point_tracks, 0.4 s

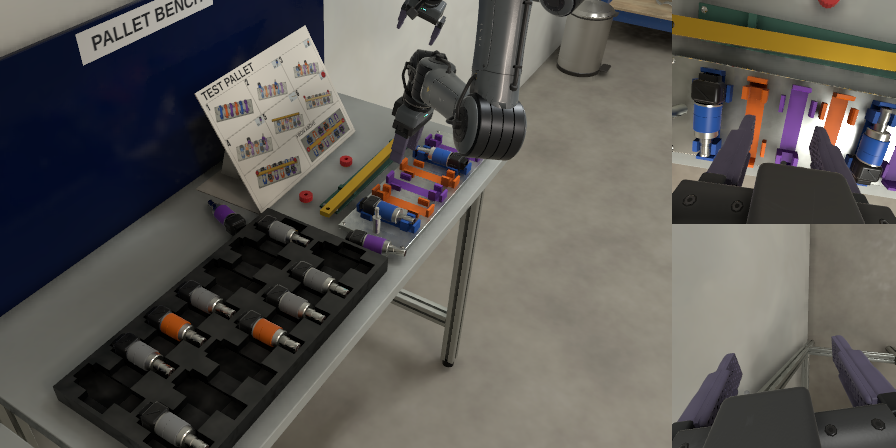R 233 -556 1972, -17 46 87, 87 48 -8, 94. L 152 -166 1527, -17 71 68, 54 -51 67, 58. Base. Camera 948, 0 -78 -63
0: (427.8, -0.7, 1.868)
1: (398.4, 21.2, 1.977)
2: (433.2, 39.3, 1.967)
10: (416.3, 104.1, 1.445)
11: (411.1, 141.4, 1.553)
12: (394.6, 156.5, 1.501)
base: (0.000, 0.000, 0.000)

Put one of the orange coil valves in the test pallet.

0: (427.7, -0.7, 1.867)
1: (398.3, 21.2, 1.977)
2: (433.2, 39.3, 1.967)
10: (388.0, 123.6, 1.371)
11: (377.2, 159.5, 1.480)
12: (359.1, 174.8, 1.425)
